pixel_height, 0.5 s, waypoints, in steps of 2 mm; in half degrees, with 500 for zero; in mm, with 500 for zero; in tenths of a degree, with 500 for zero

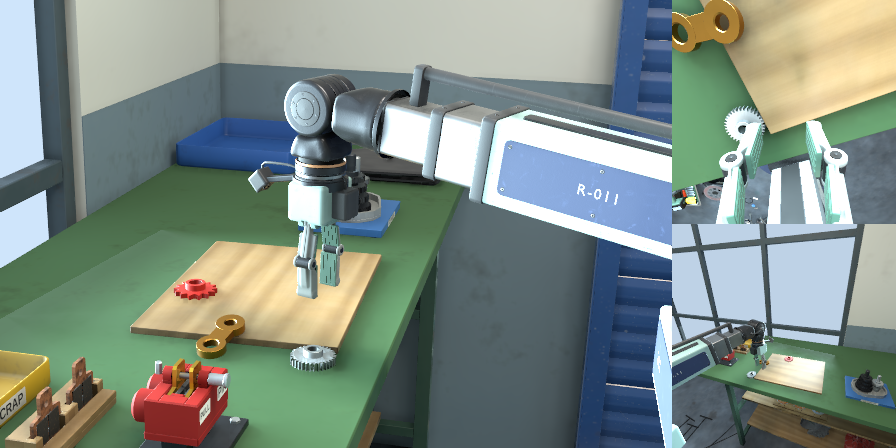R -12 445 1209, 0 100 0, 51 0 86, 42. Base. Camera 1350, 1 29 96, 100 -2 0

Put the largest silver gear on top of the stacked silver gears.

R312304448501500501500 B500500500
